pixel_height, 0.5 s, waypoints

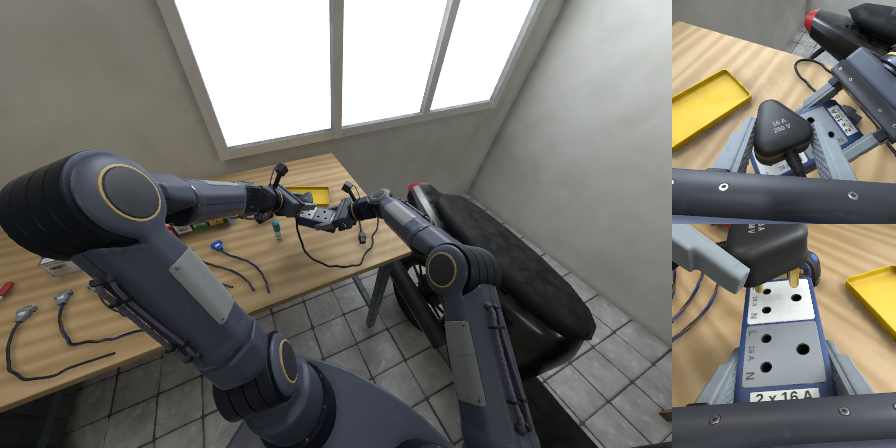R -46 553 560, -83 51 23, 28 1 96, 70. L -96 474 560, 53 57 63, 71 10 -69, 50. Camera 672, 0 72 70, 100 0 0

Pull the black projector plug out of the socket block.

R323226074500491497490 L305200198500500500490
